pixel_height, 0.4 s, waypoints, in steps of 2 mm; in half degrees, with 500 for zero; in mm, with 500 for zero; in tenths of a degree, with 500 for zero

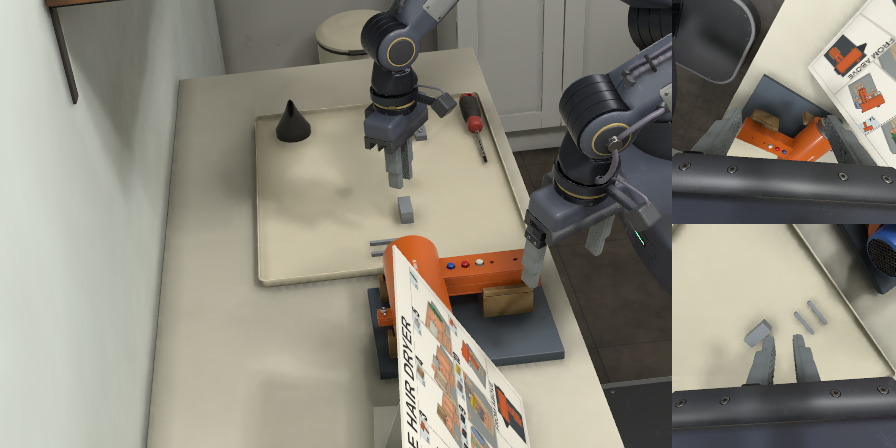R 16 935 1424, 1 100 -1, -53 -1 -85, 19. L 199 833 1061, -11 98 18, -85 0 -53, 90. Base. Camera 1810, -5 58 81, 100 9 0

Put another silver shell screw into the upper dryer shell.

R409142422501538500500 L562258489500500500500
